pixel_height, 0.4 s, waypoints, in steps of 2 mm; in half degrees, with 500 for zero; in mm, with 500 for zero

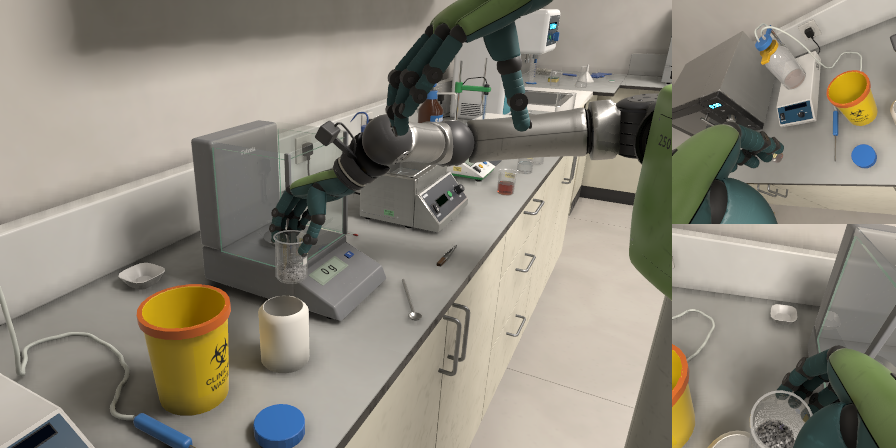R -71 352 783, -34 89 -31, -68 -1 73, 48, tips 15 15 124, 21 77 125, 4 78 125, -12 71 122, -28 88 110. L 119 102 512, 0 100 0, 100 0 1, 96, tips 15 12 123, 21 -106 124, 4 -106 125, -13 -107 122, -28 -104 102. Camera 1448, 0 38 92, 100 0 0

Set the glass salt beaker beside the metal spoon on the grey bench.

R348250535500488499485t502528494i499482496m501488497r500500500l500501500 L460118673500500500500
